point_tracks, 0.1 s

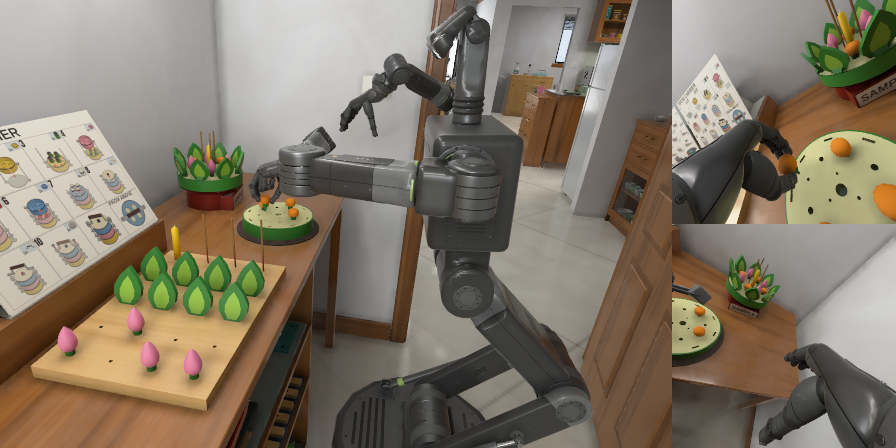R 73 -304 1360, -6 91 40, -87 -24 43, 96, tips 15 -12 123, 21 106 124, 4 106 125, -13 107 122, -28 104 102. L -202 -75 1196, -29 89 36, 95 21 23, 23, tips 15 -27 124, 24 -64 125, 7 -65 126, -10 -43 56, -22 -42 51. Base. Camera 536, 5 -91 -40
0: (360.6, 91.0, 1.312)
1: (373.8, 132.1, 1.335)
2: (341.8, 126.9, 1.385)
3: (0.015, -0.012, 0.123)
4: (0.021, 0.106, 0.124)
5: (0.004, 0.106, 0.125)
6: (-0.013, 0.107, 0.122)
7: (-0.028, 0.104, 0.102)
10: (274.3, 157.1, 1.153)
11: (271.9, 198.6, 1.201)
12: (256.9, 195.1, 1.191)
13: (0.015, -0.027, 0.124)
14: (0.024, -0.064, 0.125)
15: (0.007, -0.065, 0.126)
16: (-0.010, -0.043, 0.056)
17: (-0.022, -0.042, 0.051)
base: (0.000, 0.000, 0.000)

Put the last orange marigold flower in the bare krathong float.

0: (360.6, 90.8, 1.312)
1: (373.8, 132.0, 1.335)
2: (341.9, 126.7, 1.385)
10: (274.5, 162.0, 1.159)
11: (269.3, 202.4, 1.205)
12: (259.5, 200.1, 1.199)
13: (0.015, -0.038, 0.121)
14: (0.023, -0.060, 0.124)
15: (0.007, -0.058, 0.124)
16: (-0.011, -0.043, 0.056)
17: (-0.021, -0.041, 0.052)
